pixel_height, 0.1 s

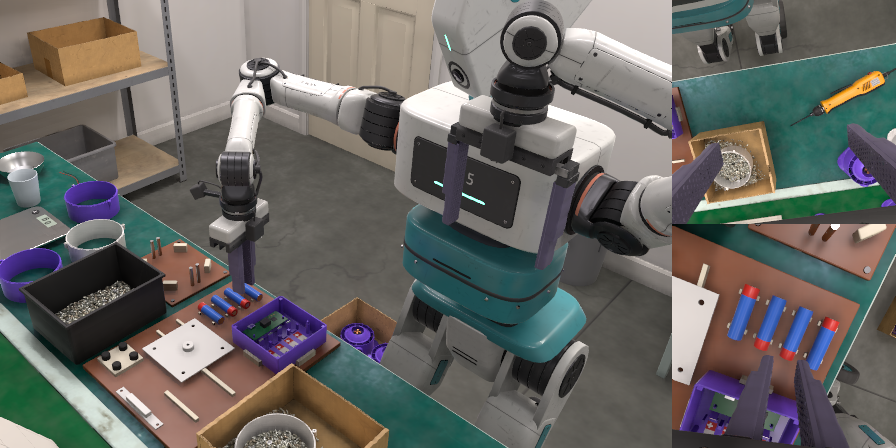R -164 847 1093, 0 100 0, 49 0 87, 23. L 216 480 730, 0 100 0, 72 0 -69, 128. Base. Camera 928, 1 54 84, 100 -3 0

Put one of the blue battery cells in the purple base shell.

R240285065500525500500 L495234448 B500500500
